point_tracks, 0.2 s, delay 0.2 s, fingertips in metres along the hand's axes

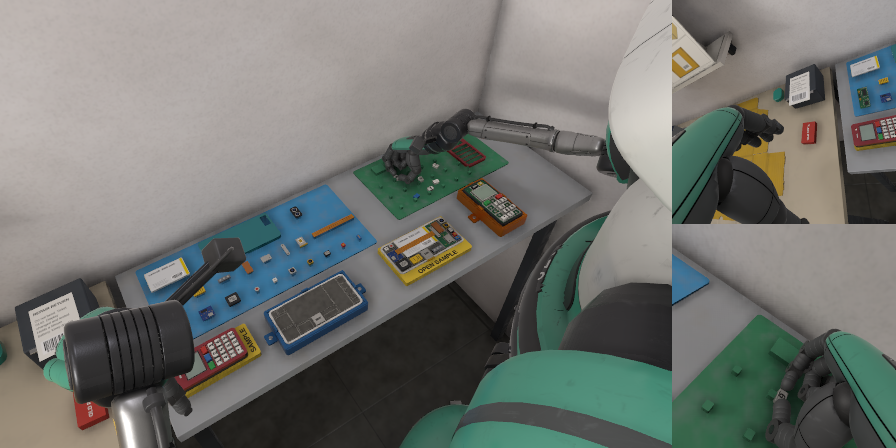R 148 -110 1166, -14 75 65, -65 -56 51, 2, tips 18 34 106, 19 59 108, 6 44 72, -10 40 63, -21 39 57. L -202 156 500, 3 66 75, 83 40 -39, 96, tips 15 12 123, 21 -106 124, 4 -106 125, -12 -107 122, -28 -104 102. Base. Camera 812, -3 -66 -75
0: (407.9, 134.2, 1.089)
1: (399.5, 179.7, 1.161)
2: (392.9, 174.9, 1.172)
3 thumb: (0.018, 0.034, 0.106)
4 index: (0.019, 0.059, 0.108)
5 middle: (0.006, 0.044, 0.072)
6 ring: (-0.010, 0.040, 0.063)
7 little: (-0.021, 0.039, 0.057)
10: (92.7, 313.4, 0.410)
11: (180.1, 403.4, 0.478)
12: (104.4, 345.2, 0.523)
13 thumb: (0.015, 0.012, 0.123)
14 index: (0.021, -0.106, 0.124)
15 middle: (0.004, -0.106, 0.125)
16 ring: (-0.012, -0.107, 0.122)
17 little: (-0.028, -0.104, 0.102)
base: (0.000, 0.000, 0.000)

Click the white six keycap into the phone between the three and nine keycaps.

0: (408.4, 131.4, 1.083)
1: (399.6, 177.1, 1.155)
2: (393.7, 172.8, 1.165)
3 thumb: (0.018, 0.038, 0.104)
4 index: (0.020, 0.054, 0.106)
5 middle: (0.006, 0.044, 0.067)
6 ring: (-0.010, 0.040, 0.059)
7 little: (-0.021, 0.040, 0.054)
10: (92.6, 313.5, 0.410)
11: (180.0, 403.5, 0.478)
12: (104.3, 345.3, 0.523)
